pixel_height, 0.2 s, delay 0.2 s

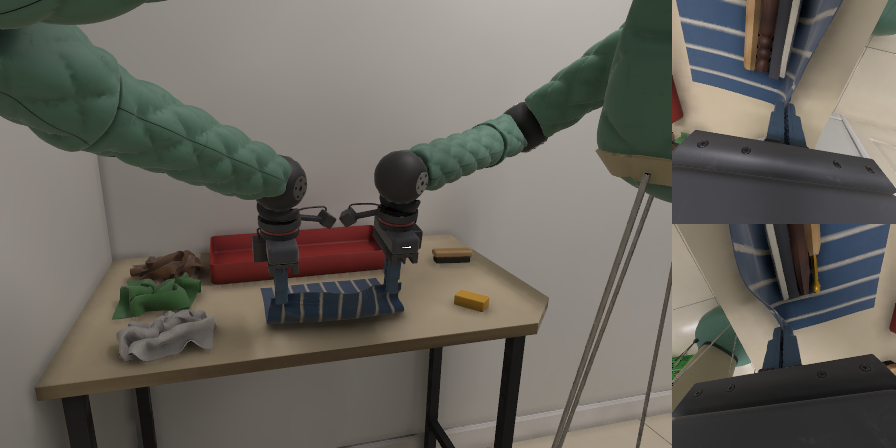R 100 347 801, -3 99 16, -21 -16 96, 2. L -97 348 756, -3 99 16, 21 16 -96, 3. Base. Camera 417, 0 28 96, 100 0 0

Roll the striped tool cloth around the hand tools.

R394286074513500503498 L281297073513500503497 B500500500
